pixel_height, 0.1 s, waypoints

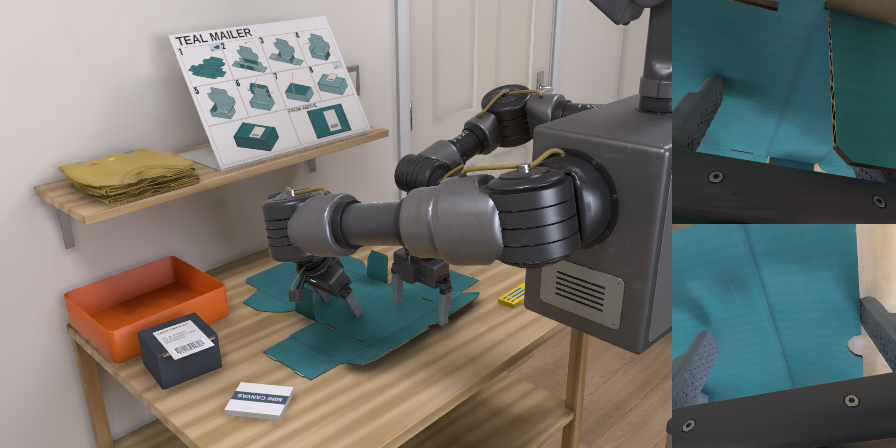R 136 680 1214, -2 100 2, 68 3 -73, 110. L -28 696 1280, 34 88 32, -68 0 73, 89. Camera 714, -2 37 93, 100 6 0

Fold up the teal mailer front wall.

R403284075500501500500 L341307008499502502501
